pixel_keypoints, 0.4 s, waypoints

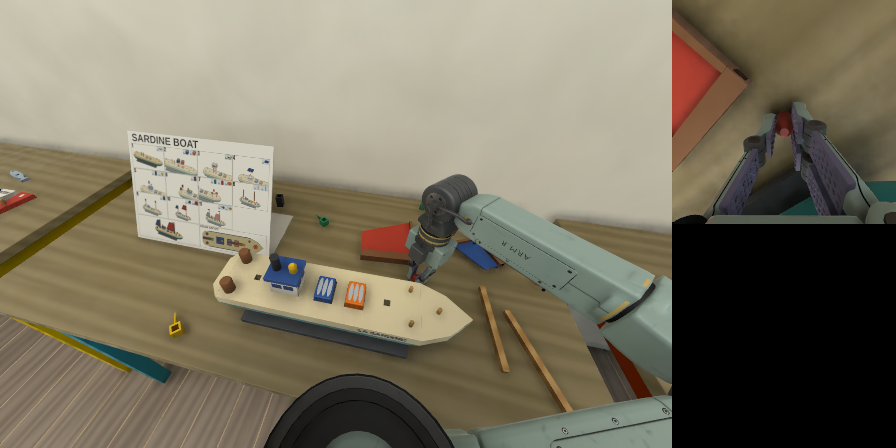R 200 130 596, 0 72 69, 59 56 -58, 16. Base. Head 12 44. Camera 1334, 0 -72 -70

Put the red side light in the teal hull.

R610461208586530249595538261 B500500500
